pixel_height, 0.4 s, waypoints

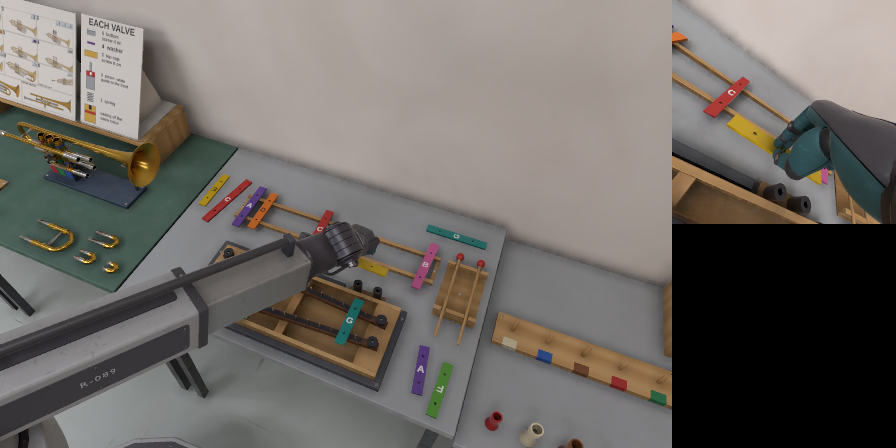R 42 912 669, -4 100 4, 45 -2 89, 4, tips 16 40 120, 23 55 121, 6 62 123, -8 29 64, -17 31 57. Base. Camera 1000, 0 76 65, 100 -1 0

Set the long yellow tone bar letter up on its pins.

R319256104499554499497t501507497i500500500m500495498r500500499l501500500 B500500500
